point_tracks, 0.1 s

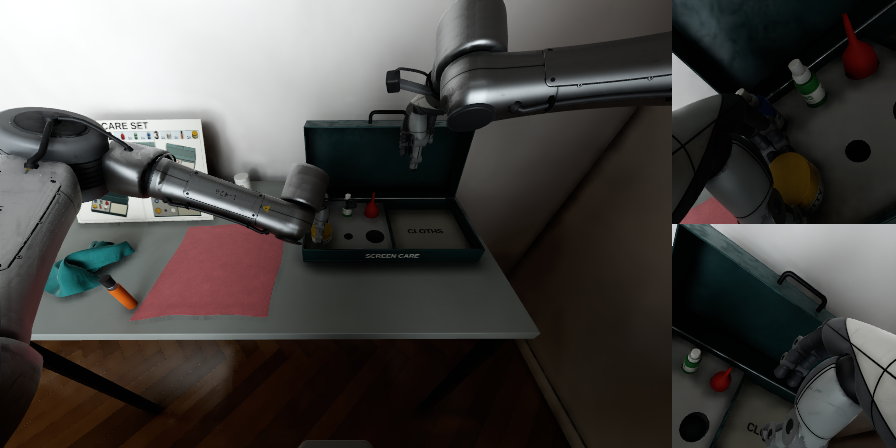R 156 -143 519, 0 74 67, 9 -67 74, 49, tips 13 18 134, 26 83 135, 7 83 135, -11 43 71. L -39 12 670, 0 74 67, 1 67 -74, 49, tips 12 -10 134, 26 -75 135, 7 -75 136, -11 -47 60. Base. Head 0 42. Camera 523, 0 -74 -67
0: (422.6, 93.3, 0.438)
1: (411.3, 163.4, 0.494)
2: (406.9, 148.2, 0.544)
3: (0.013, 0.018, 0.134)
4: (0.026, 0.083, 0.135)
5: (0.007, 0.083, 0.135)
6: (-0.011, 0.043, 0.071)
10: (318.5, 190.8, 0.590)
11: (320.1, 236.2, 0.645)
12: (321.0, 219.0, 0.696)
13: (0.012, -0.010, 0.134)
14: (0.026, -0.075, 0.135)
15: (0.007, -0.075, 0.136)
16: (-0.011, -0.047, 0.060)
base: (0.000, 0.000, 0.000)
head: (0.000, 0.733)

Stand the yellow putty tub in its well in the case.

0: (422.8, 93.2, 0.438)
1: (411.4, 163.4, 0.494)
2: (407.0, 148.2, 0.544)
4: (0.026, 0.082, 0.135)
5: (0.007, 0.082, 0.135)
6: (-0.011, 0.044, 0.070)
10: (318.3, 191.4, 0.591)
11: (320.0, 234.8, 0.651)
12: (320.8, 221.2, 0.692)
13: (0.013, -0.028, 0.133)
14: (0.025, -0.068, 0.134)
15: (0.007, -0.066, 0.133)
16: (-0.011, -0.046, 0.060)
head: (0.000, 0.730)
